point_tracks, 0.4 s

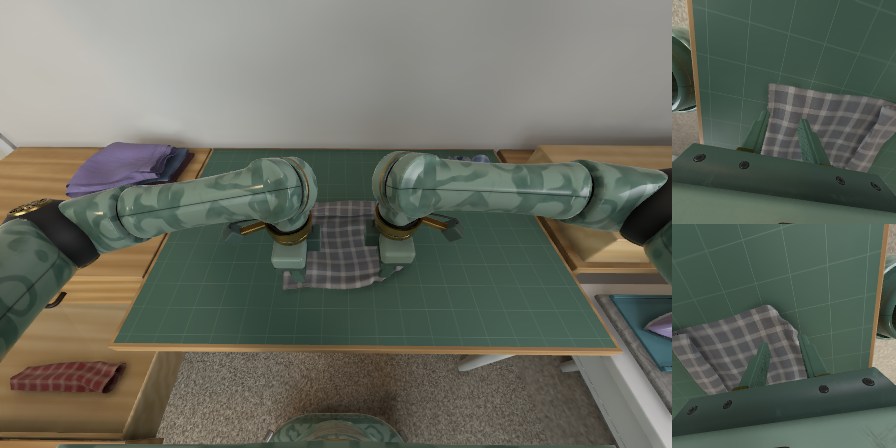R 92 72 488, 0 59 81, 0 81 -59, 40. L -70 79 485, 0 59 80, 1 -80 59, 40. Base. Head 0 52. Camera 1281, 0 -62 -78
0: (394.2, 223.2, 0.391)
1: (380.7, 246.4, 0.506)
2: (384.0, 273.9, 0.470)
10: (290.0, 228.0, 0.388)
11: (300.6, 250.3, 0.503)
12: (297.7, 278.2, 0.467)
base: (0.000, 0.000, 0.000)
head: (0.002, 0.901)

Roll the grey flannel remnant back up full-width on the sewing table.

0: (394.7, 228.0, 0.389)
1: (381.1, 252.1, 0.501)
2: (384.6, 279.8, 0.464)
10: (289.8, 233.0, 0.384)
11: (300.3, 256.3, 0.497)
12: (297.3, 284.6, 0.460)
head: (0.002, 0.902)
